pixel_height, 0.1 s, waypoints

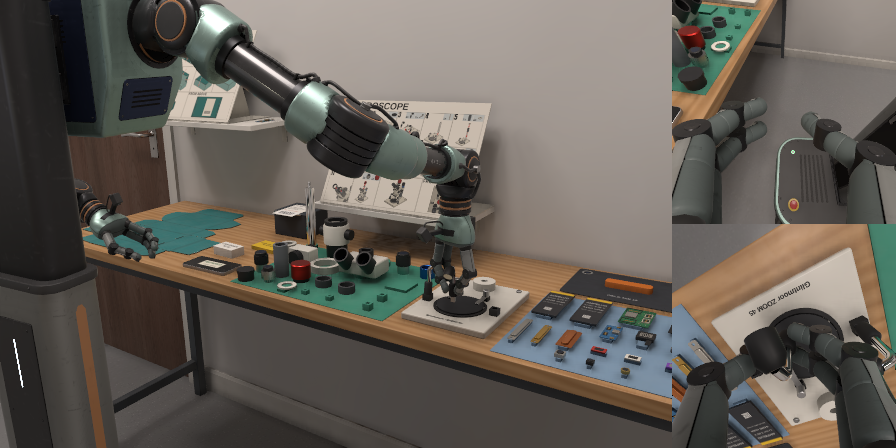R 216 456 1155, 0 100 0, -50 0 87, 7, tips 0 -13 145, 12 11 146, -12 11 146. L -447 430 1350, 77 47 -43, -48 0 -88, 30, tips 0 24 145, 12 -23 146, -12 -23 146. Base. Camera 532, -1 27 96, 100 3 0

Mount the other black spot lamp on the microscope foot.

R460284078499520500493t500508497i500494498m500493497 L143252102500500500499t500500500i500500500m500500500 B500499500
